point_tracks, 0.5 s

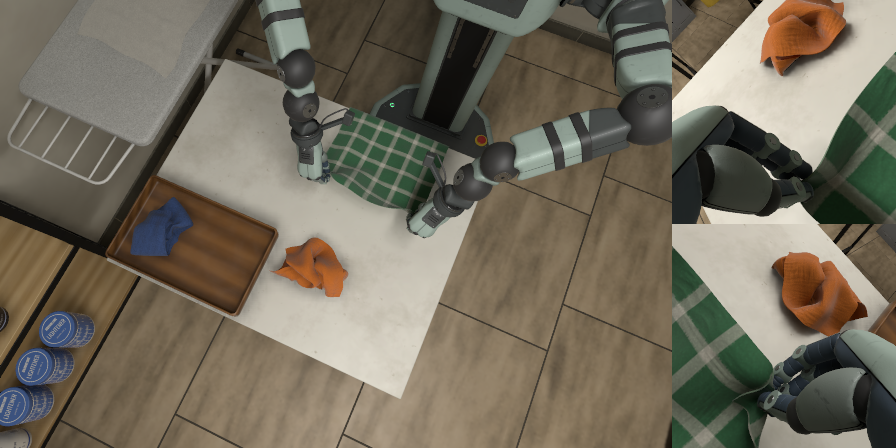R -24 -121 1046, 29 8 95, -21 98 -2, 0, tips 16 39 103, 20 50 104, 6 41 107, -8 36 47. L 172 -14 1018, -7 -5 100, 59 -81 0, 0, tips 11 -30 106, 20 -40 105, 7 -41 106, -9 -36 47. Base. Camera 1065, -1 -27 -96
0: (305.8, 158.6, 0.931)
1: (325.4, 165.6, 1.046)
2: (323.5, 174.2, 1.046)
3: (0.016, 0.039, 0.103)
4: (0.020, 0.050, 0.104)
5: (0.006, 0.041, 0.107)
6: (-0.008, 0.036, 0.047)
10: (427.3, 218.7, 0.899)
11: (415.4, 213.0, 1.018)
12: (410.0, 220.3, 1.018)
13: (0.011, -0.030, 0.106)
14: (0.020, -0.040, 0.105)
15: (0.007, -0.041, 0.106)
16: (-0.009, -0.036, 0.047)
base: (0.000, 0.000, 0.000)

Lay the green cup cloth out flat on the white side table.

0: (298.7, 182.9, 0.964)
1: (317.8, 189.2, 1.079)
2: (316.0, 197.5, 1.078)
3: (0.015, 0.057, 0.095)
4: (0.019, 0.045, 0.102)
5: (0.004, 0.028, 0.099)
10: (416.0, 244.5, 0.932)
11: (403.5, 239.2, 1.052)
12: (398.4, 246.3, 1.050)
13: (0.014, -0.050, 0.098)
14: (0.017, -0.032, 0.101)
15: (0.004, -0.033, 0.102)
